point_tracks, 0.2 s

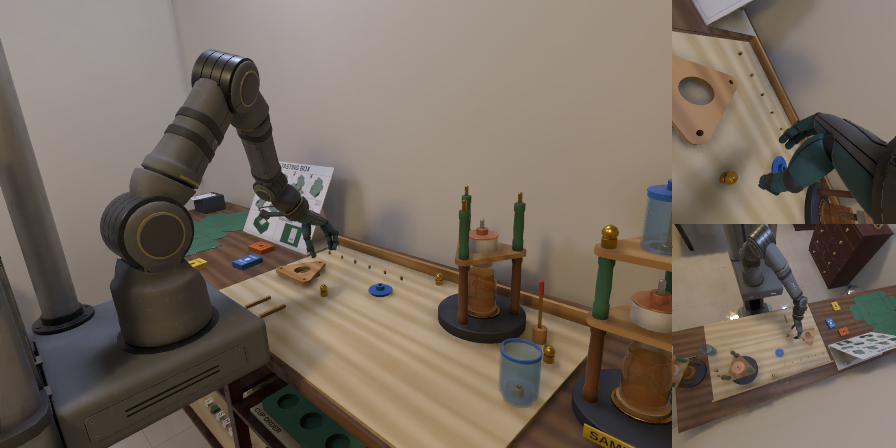R -34 64 1042, 26 96 9, 71 -26 66, 49, tips 13 9 105, 18 70 106, 4 70 105. Base. Camera 492, -8 -95 -30
0: (308.9, 202.6, 1.031)
1: (311.4, 252.7, 1.020)
2: (331.4, 244.6, 1.065)
3: (0.013, 0.009, 0.105)
4: (0.018, 0.070, 0.106)
5: (0.004, 0.070, 0.105)
base: (0.000, 0.000, 0.000)

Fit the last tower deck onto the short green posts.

0: (295.0, 211.2, 1.068)
1: (292.5, 259.4, 1.072)
2: (312.9, 251.4, 1.115)
3: (0.013, 0.008, 0.105)
4: (0.017, 0.070, 0.106)
